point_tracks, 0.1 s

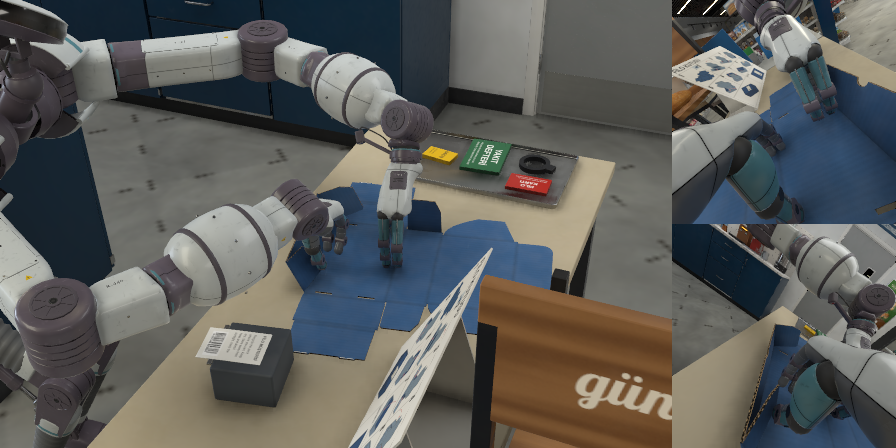R -20 59 1744, 11 74 67, 38 -65 66, 29, tips 21 33 153, 30 83 155, 6 83 155. L 118 40 1796, 5 82 56, 15 -56 81, 90, tips 22 -3 154, 30 -114 155, 6 -113 154. Base. Camera 1084, -4 -82 -57
0: (318.1, 207.5, 1.664)
1: (320.5, 260.5, 1.728)
2: (329.9, 244.0, 1.760)
3: (0.021, 0.033, 0.153)
4: (0.030, 0.083, 0.155)
5: (0.006, 0.083, 0.155)
10: (391.1, 193.2, 1.728)
11: (394.4, 227.1, 1.840)
12: (389.4, 258.0, 1.751)
13: (0.022, -0.003, 0.154)
14: (0.030, -0.114, 0.155)
15: (0.006, -0.113, 0.154)
base: (0.000, 0.000, 0.000)

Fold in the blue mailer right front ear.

0: (319.8, 209.0, 1.665)
1: (321.8, 261.9, 1.729)
2: (331.3, 245.3, 1.761)
3: (0.022, 0.033, 0.153)
5: (0.006, 0.082, 0.154)
10: (392.0, 202.6, 1.739)
11: (394.4, 235.2, 1.852)
12: (389.2, 266.5, 1.764)
13: (0.022, -0.006, 0.154)
14: (0.030, -0.112, 0.155)
15: (0.006, -0.114, 0.155)
